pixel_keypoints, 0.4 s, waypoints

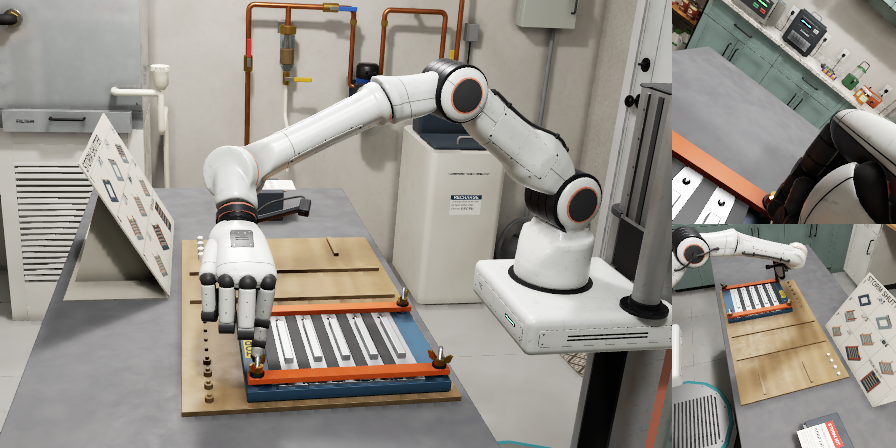R -121 187 1149, -1 99 10, 19 10 -98, 0, tips 30 62 114, 25 66 176, 9 62 106, -14 57 94, -31 55 85. Base. Camera 645, 5 -94 -34

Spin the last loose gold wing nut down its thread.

R432577483431695483433701483t500500500i500503501m500500500r500500500l500500500 B501499500
